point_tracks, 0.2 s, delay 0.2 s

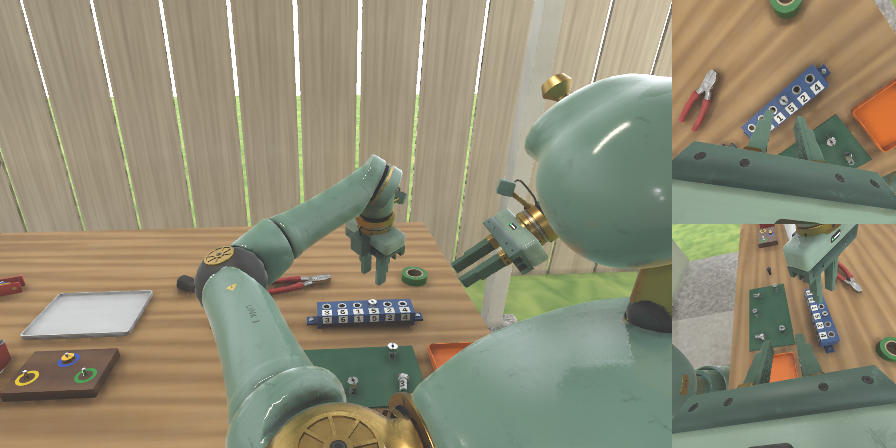R 218 81 712, -78 58 25, -7 -48 87, 32. L 73 95 822, 4 78 62, 63 46 -62, 30. Camera 1370, 0 -91 -41
0: (525.9, 230.4, 0.682)
1: (468.3, 280.0, 0.689)
2: (457.9, 262.2, 0.735)
10: (373.6, 223.6, 0.748)
11: (381.4, 278.5, 0.806)
12: (363.7, 264.7, 0.838)

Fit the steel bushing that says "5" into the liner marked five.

done
